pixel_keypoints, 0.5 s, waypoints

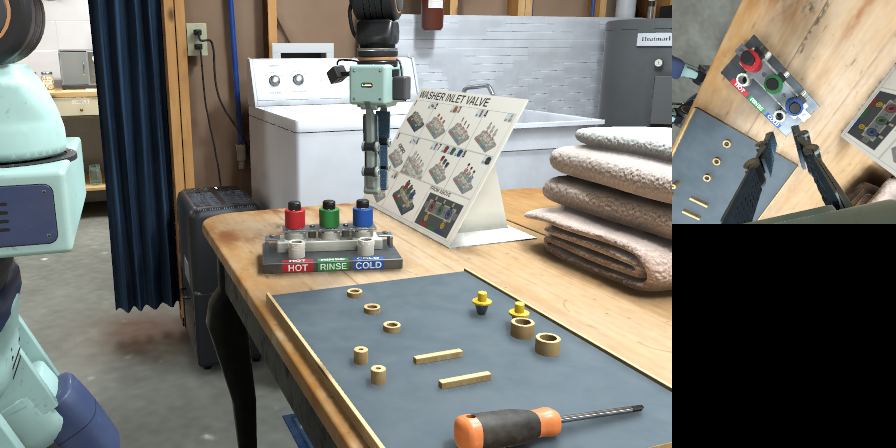R 66 -74 1097, 1 97 24, 39 -23 89, 29. Camera 1112, 0 -97 -25

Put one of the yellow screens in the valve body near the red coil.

R620336323614471326618462331
